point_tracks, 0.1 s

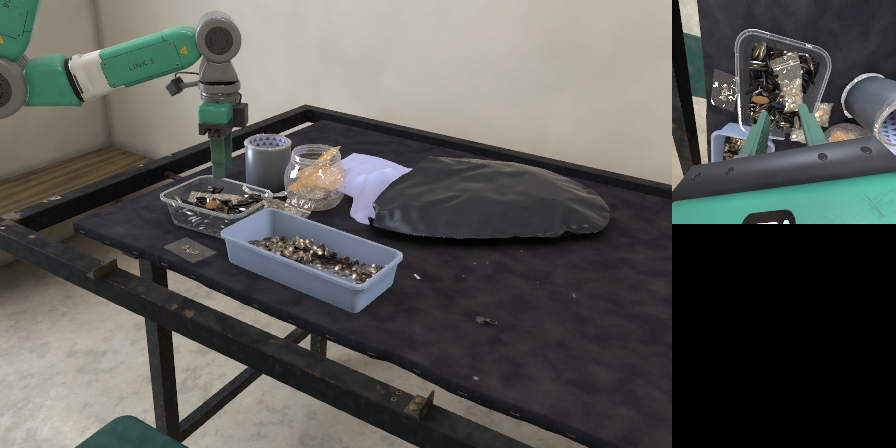R -200 -102 1151, -4 90 44, 9 -43 90, 40. Base. Camera 528, 4 -90 -44
0: (219.0, 98.2, 1.098)
1: (217.3, 171.4, 1.124)
2: (225.6, 159.3, 1.178)
base: (0.000, 0.000, 0.000)

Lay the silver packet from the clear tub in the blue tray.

0: (211.0, 95.3, 1.112)
1: (209.1, 167.6, 1.138)
2: (218.6, 155.9, 1.192)
